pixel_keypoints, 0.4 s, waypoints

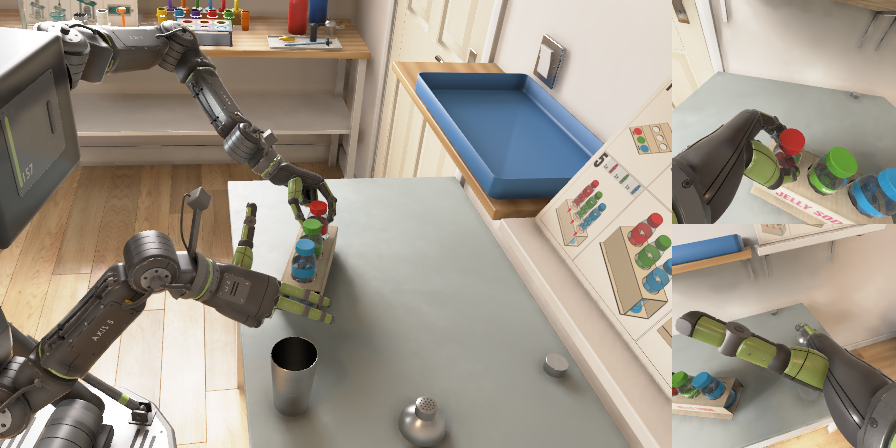R -102 108 975, 18 22 96, 93 27 -24, 96, tips 123 4 33, 26 143 97, 4 153 102, -10 38 59, -27 36 54. L -40 -10 1317, 29 95 -8, -87 22 -44, 41, tips 15 -17 124, 24 -72 125, 7 -74 125, -10 -43 56, -22 -42 51. Base. Camera 1610, 9 -82 -57

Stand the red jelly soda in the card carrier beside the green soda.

R410586500t500500500i499500500r500500500l500500500 L463404499461491494497478503t500517500i500479500m500481500r500502504l500502504
